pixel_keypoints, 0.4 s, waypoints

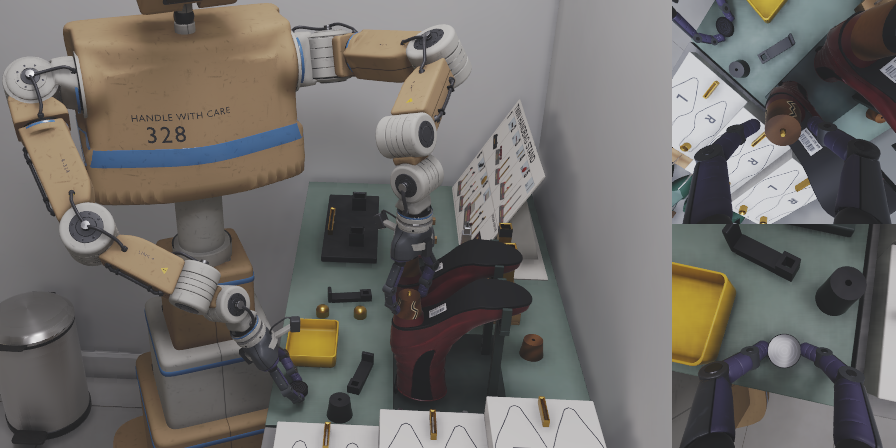R -73 305 1611, 51 71 49, 12 51 -85, 32, tips 0 -24 146, 0 24 146. L 128 128 1492, -1 86 51, 71 -36 61, 53, tips 0 35 146, 0 -35 147. Base. Camera 1106, 1 -86 -51

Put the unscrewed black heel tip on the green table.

R425681501459725504462759498t500492500i500508500 L576521500583599496562618503t500491500i500510500 B500500500
